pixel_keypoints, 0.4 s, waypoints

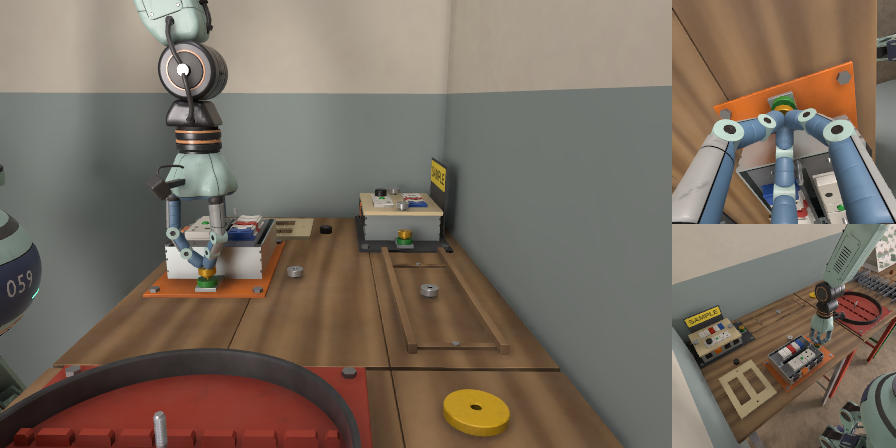R -184 47 716, -1 97 25, -65 -19 73, 1, tips 0 -8 146, 8 4 147, -7 5 147. Base. Camera 271, 0 -97 -24

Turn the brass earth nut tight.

R365430502368558502374552502t500500500i495497499m502496499 B500500500
